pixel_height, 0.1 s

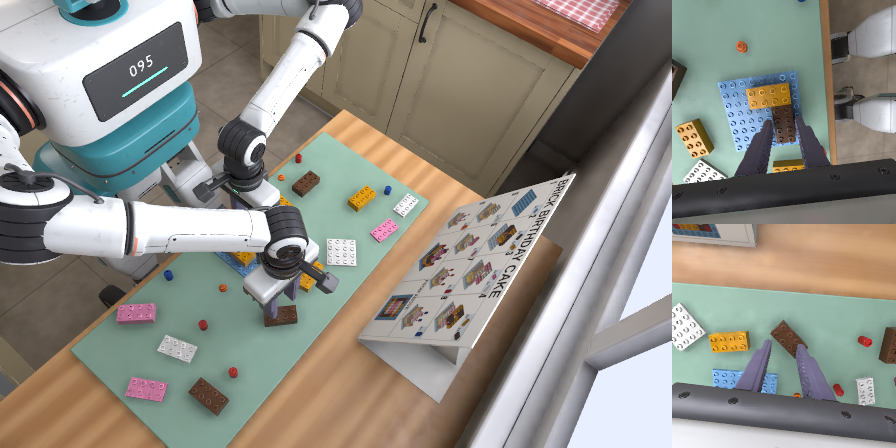R -9 808 330, 0 100 0, -66 0 -75, 40. L -85 821 500, 0 100 0, -79 0 62, 36. Base. Camera 866, 10 84 53, 99 -12 0

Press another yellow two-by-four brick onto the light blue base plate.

R280301058 L249223052500501500500 B500500500
